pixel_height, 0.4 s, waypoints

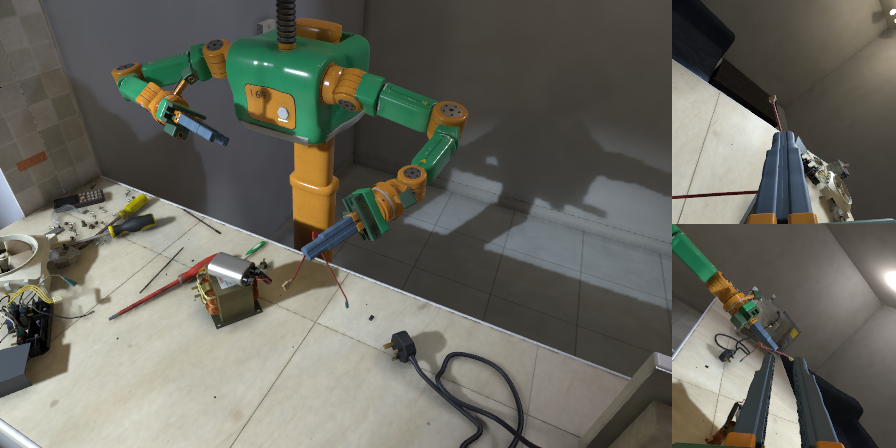R -203 382 717, 72 0 -69, -57 -58 -59, 20. L -18 462 506, -76 16 -63, -48 -80 36, 0. Camera 681, 3 63 78, 100 -5 0

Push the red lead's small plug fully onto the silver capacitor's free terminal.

R226149295475510493500 L278203286504500525500
